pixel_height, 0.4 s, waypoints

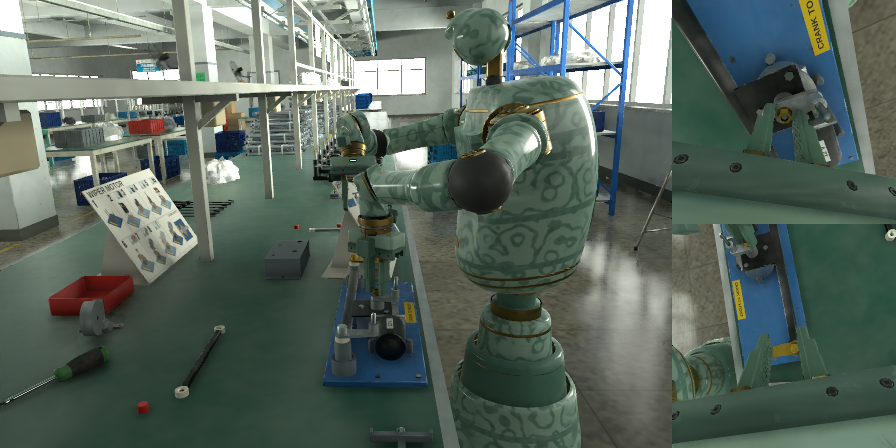R 33 273 1256, -4 84 -54, -100 0 7, 28. L 68 396 1019, 0 100 0, 76 0 -65, 21. Base. Camera 500, -1 25 97, 100 4 0

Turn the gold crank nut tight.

R353204228500501500500 L376286104500391500500 B500500500
